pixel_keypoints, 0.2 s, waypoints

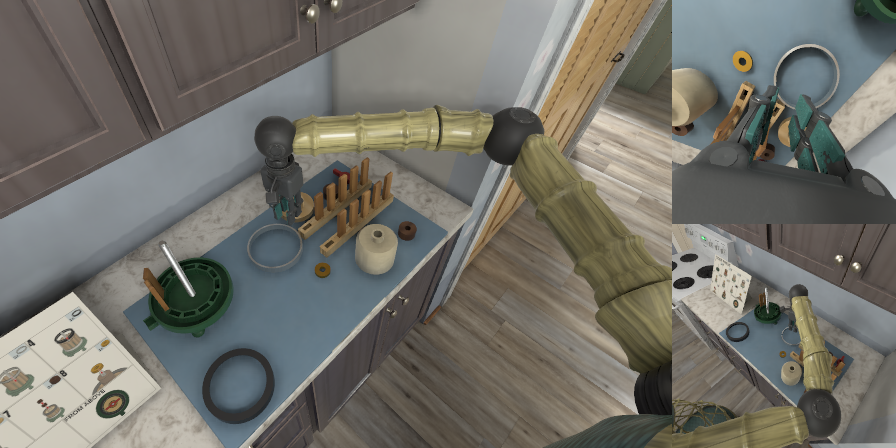R -121 -33 961, 0 62 79, -88 -38 30, 26. Base. Camera 923, 0 -63 -78

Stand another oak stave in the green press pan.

R468423520478480516463469518 B500500500
